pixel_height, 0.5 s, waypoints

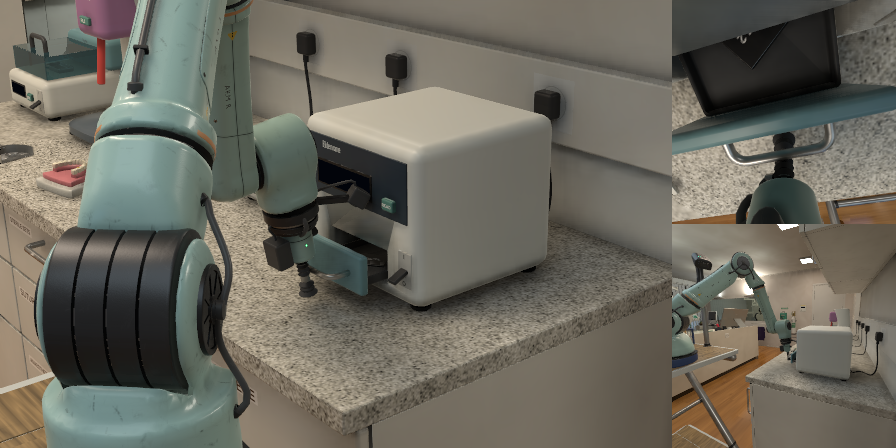R -53 594 1312, 14 98 10, 60 0 -80, 40. Camera 615, -1 36 93, 100 3 0

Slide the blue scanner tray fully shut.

R330284021
